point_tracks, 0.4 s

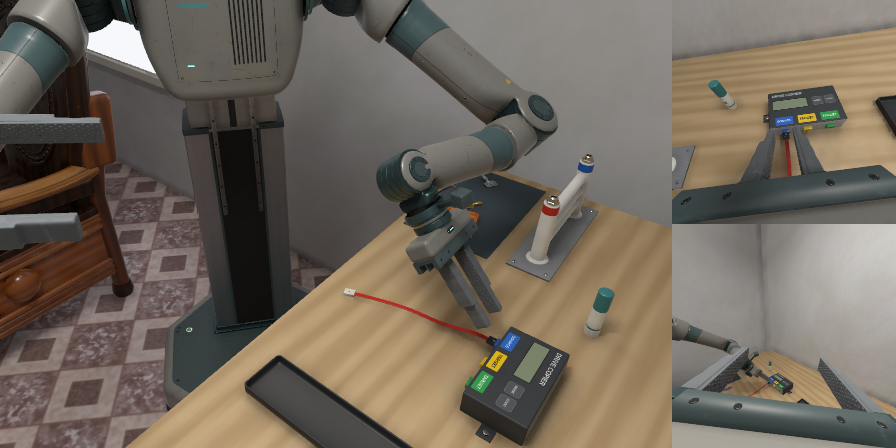R -235 -45 514, 98 -4 18, 15 69 -70, 128. L 243 143 909, 52 84 11, -61 46 -65, 33. Camera 728, 0 -81 -59
0: (-68.4, 176.4, 0.493)
1: (89.7, 126.9, 0.567)
2: (62.4, 230.2, 0.462)
10: (448.2, 249.2, 0.896)
11: (478.3, 320.9, 0.892)
12: (492.5, 302.4, 0.926)

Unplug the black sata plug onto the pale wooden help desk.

0: (-68.3, 176.3, 0.493)
1: (89.8, 126.8, 0.567)
2: (62.5, 230.0, 0.462)
10: (442.3, 253.9, 0.902)
11: (472.5, 325.1, 0.898)
12: (487.0, 306.5, 0.932)
